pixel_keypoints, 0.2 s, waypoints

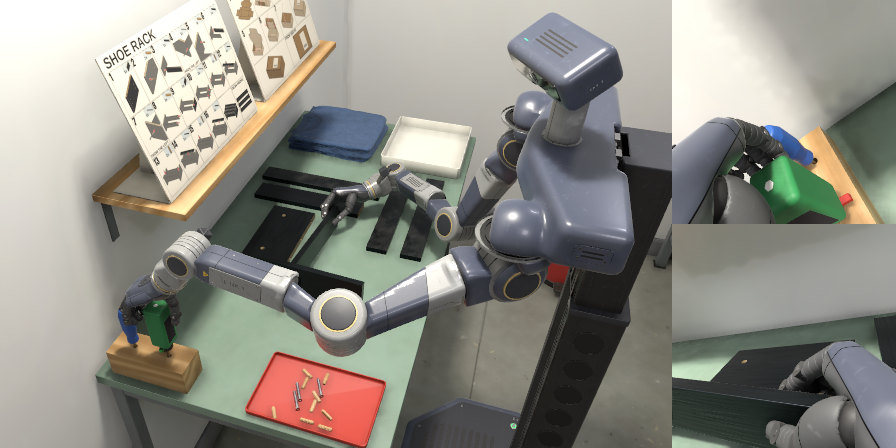R -12 -11 1702, -43 87 -24, -90 -41 14, 9, tips 15 38 124, 20 63 125, 3 61 125, -13 59 121, -28 59 110. L -366 189 1206, 0 79 62, 95 18 -24, 61, tips 15 -9 124, 21 -85 125, 4 -85 125, -12 -86 122, -28 -88 109. Base. Camera 1093, 0 -79 -62

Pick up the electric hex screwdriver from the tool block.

R512440500497495501491491500t505542475i500473487m502484492r501493497l500500500 L315588518341657518310645516t500500500i500500500m500500500r500500500l500500500 B500500500
